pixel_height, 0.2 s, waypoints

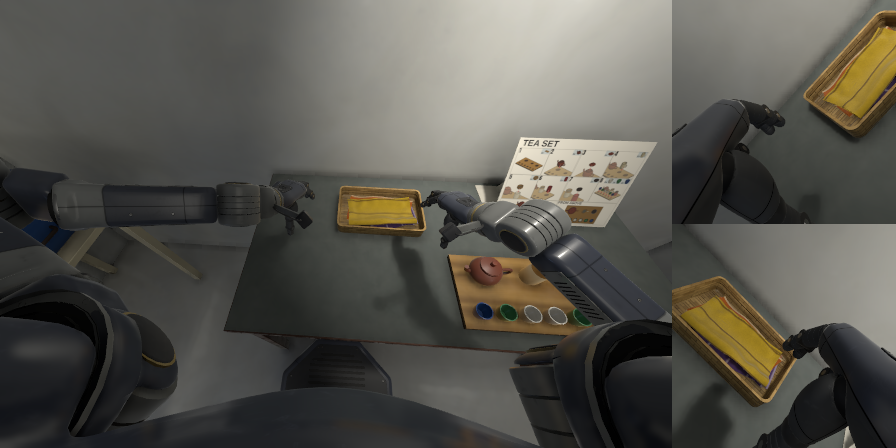R 254 474 323, -3 99 14, -19 -15 97, 96, tips 15 -12 123, 24 106 124, 6 106 125, -10 40 66, -22 39 60. L -96 481 361, 5 99 13, -37 14 -92, 96, tips 15 12 123, 24 -106 124, 6 -106 125, -10 -40 66, -21 -39 60. Base. Head 3 56. Camera 706, 0 83 56, 100 0 0

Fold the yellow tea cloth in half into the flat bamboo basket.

R436228242502499500500t500500500i500500500m500501500r500500499l501500500 L290219235502502499500t500500500i500500500m500499500r500500500l501500500 B500499500
